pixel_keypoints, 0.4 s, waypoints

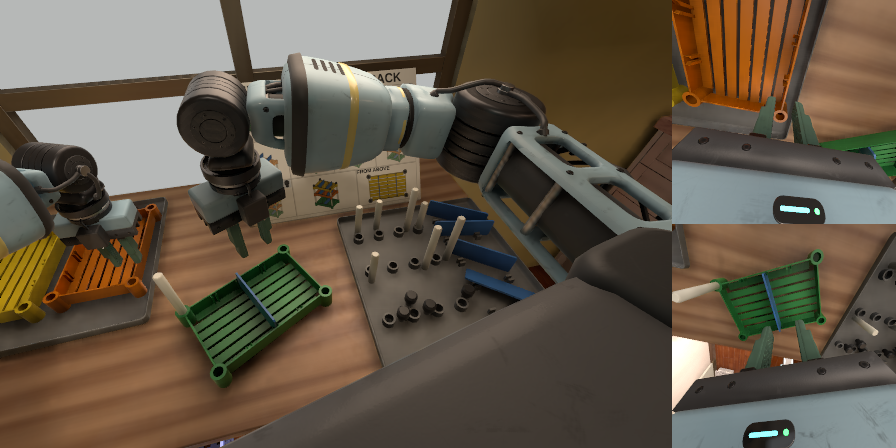R -128 28 479, 0 70 72, 75 -47 46, 32. L -405 65 595, 0 70 71, 97 -17 17, 24. Base. Camera 545, 0 -70 -71

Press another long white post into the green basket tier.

R513410572499513560522490557 L256481501304545501279552501 B500500500
